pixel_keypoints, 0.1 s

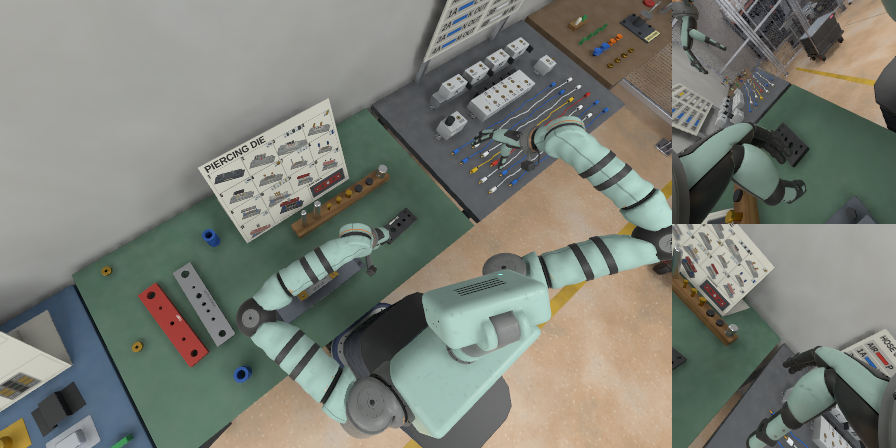R 430 -198 888, -8 36 93, -60 -76 24, 81, tips 13 -10 103, 20 89 104, 5 90 105. L 117 62 931, -8 37 93, -80 53 -28, 32, tips 13 -17 104, 20 -61 105, 6 -61 105. Base. Camera 1844, 8 -36 -93

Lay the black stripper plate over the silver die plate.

R675354500t500500500i500500500m500500500 L547509500532536502544523499t500500500i500501500m500501500 B489452499
